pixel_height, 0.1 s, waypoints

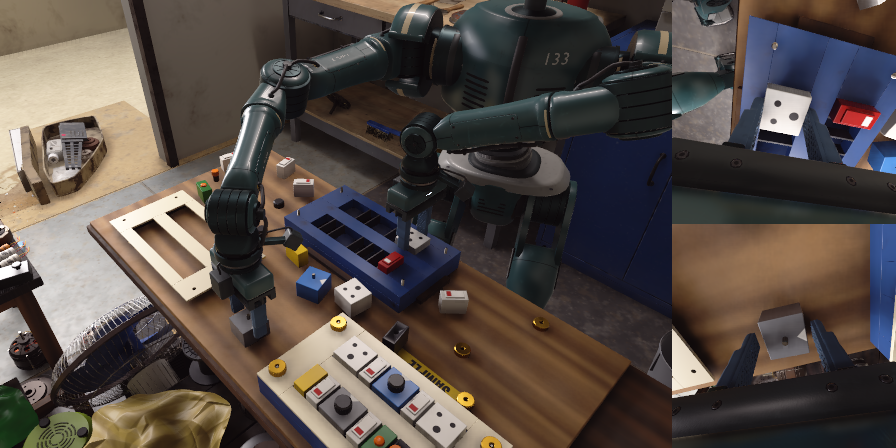R -144 623 564, -1 100 0, 63 0 -78, 59. L 140 604 743, 1 100 -1, -73 0 -69, 44. Base. Camera 672, 0 61 79, 100 0 0

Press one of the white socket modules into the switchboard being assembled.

R247317047500499500500 L412236067499500500490
